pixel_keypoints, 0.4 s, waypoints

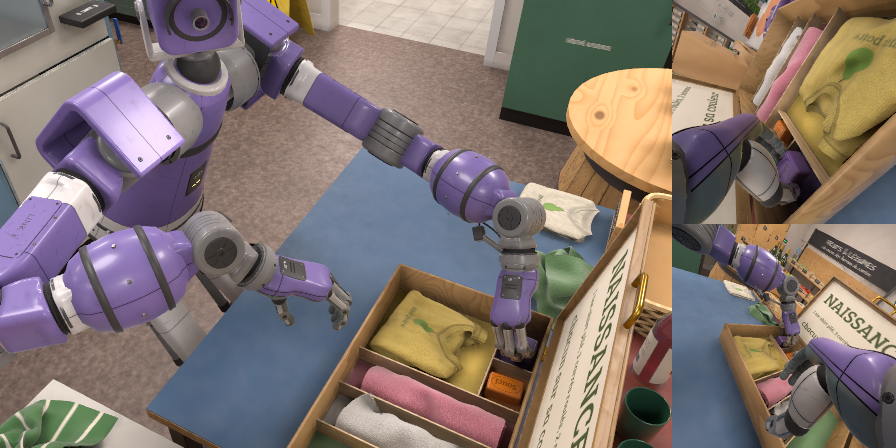R -37 137 914, 10 73 68, 98 -18 4, 52, tips 15 13 124, 21 80 125, 4 81 126, -13 81 122. L 317 205 1051, 37 77 51, 48 -63 61, 33, tips 16 -23 125, 21 -71 125, 4 -71 125, -12 -66 122. Base. Camera 1699, 0 -75 -66

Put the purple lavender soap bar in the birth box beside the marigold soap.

R464552501452639500498626501t500500500i500501500m500500500r500500500 L662607508680667503674691512t501483496i500508498m500505498r500502499 B500500500
